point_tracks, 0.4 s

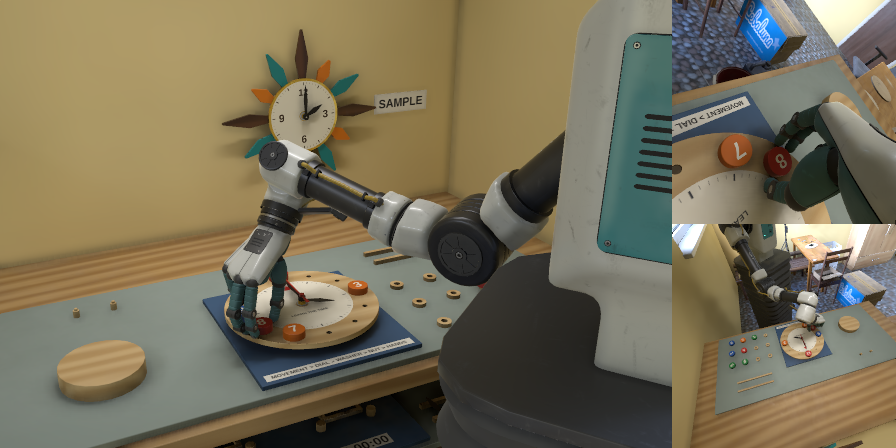R -111 145 1081, 0 93 36, -58 30 -76, 39, tips 15 20 125, 24 74 126, 6 74 126, -10 41 59, -21 40 54. Base. Camera 590, 0 -93 -37
0: (258.1, 245.8, 1.037)
1: (273.9, 311.4, 1.103)
2: (248.1, 326.9, 1.059)
3: (0.015, 0.020, 0.125)
4: (0.024, 0.074, 0.126)
5: (0.006, 0.074, 0.126)
6: (-0.010, 0.041, 0.059)
7: (-0.021, 0.040, 0.054)
base: (0.000, 0.000, 0.000)

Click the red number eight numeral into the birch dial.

0: (257.9, 241.1, 1.034)
1: (273.6, 307.3, 1.099)
2: (247.9, 322.5, 1.055)
4: (0.024, 0.073, 0.126)
5: (0.006, 0.073, 0.126)
6: (-0.010, 0.040, 0.065)
7: (-0.021, 0.040, 0.057)
